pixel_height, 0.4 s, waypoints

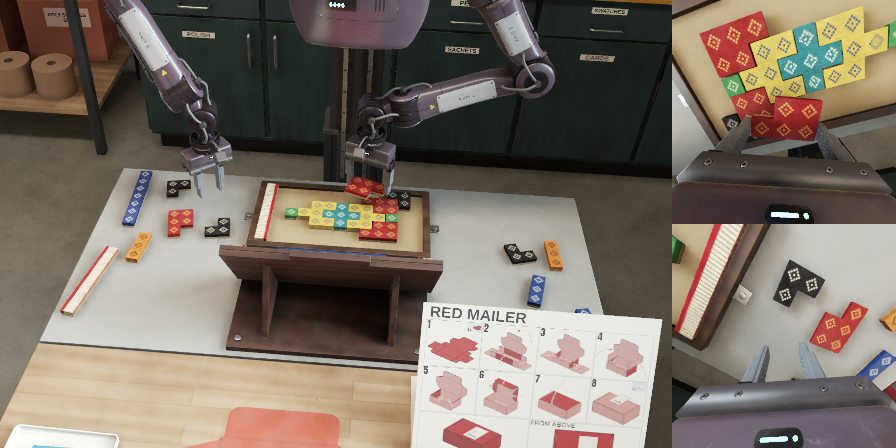R -279 1152 1472, 0 100 0, -81 0 -58, 42. L 107 1145 1493, 1 100 0, -90 1 44, 89. Base. Camera 1204, 2 65 76, 100 -2 0

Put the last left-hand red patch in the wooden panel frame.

R169183052500539500500 L324181059500471501495 B500500500
